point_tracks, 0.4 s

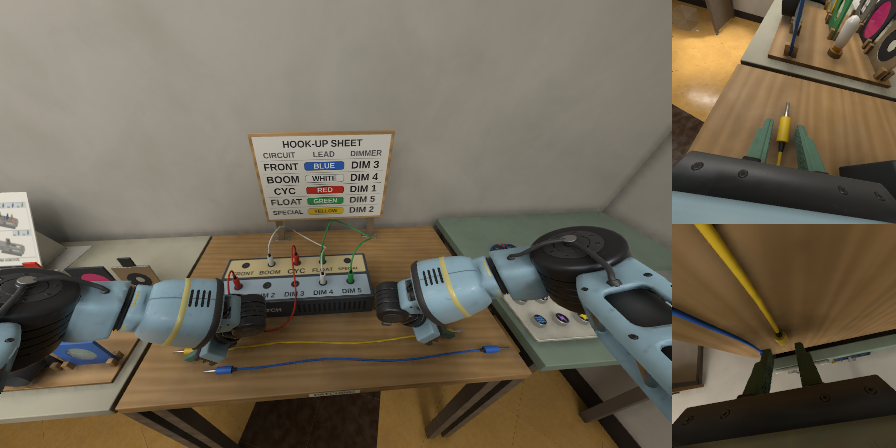R 285 269 584, 78 46 42, -7 -60 79, 31. L -351 309 555, -78 53 32, -7 -60 80, 31. Base. Camera 601, 0 -80 -60
0: (415.1, 312.6, 0.534)
1: (448.8, 335.8, 0.564)
2: (439.9, 317.0, 0.604)
10: (223.5, 329.4, 0.516)
11: (197.6, 337.3, 0.576)
12: (188.8, 358.5, 0.535)
base: (0.000, 0.000, 0.000)

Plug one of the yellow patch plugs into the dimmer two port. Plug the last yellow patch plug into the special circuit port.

0: (413.3, 317.5, 0.546)
1: (446.3, 339.9, 0.577)
2: (437.8, 321.3, 0.617)
10: (224.4, 330.7, 0.521)
11: (198.7, 338.4, 0.580)
12: (190.1, 359.6, 0.540)
